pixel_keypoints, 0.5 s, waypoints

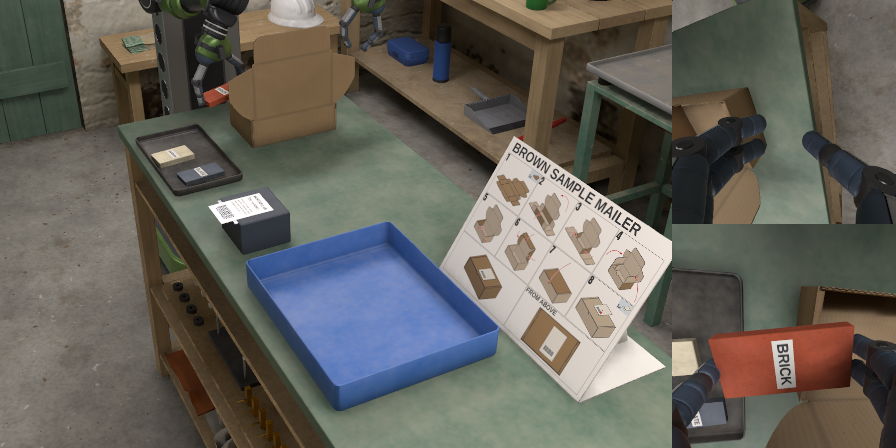R -281 -330 2174, 11 78 61, 78 -45 43, 104, tips 0 -60 145, 12 61 147, -12 61 147. L 55 -482 2350, -27 91 32, 94 18 28, 30, tips 0 24 146, 12 -23 146, -12 -23 147. Base. Camera 1878, 0 -84 -54

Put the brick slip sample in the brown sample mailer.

R432231523423307526458282520t500524501i500480502m500479502 L532164500527232500512226501t500500500i500500500m500499500 B500500500
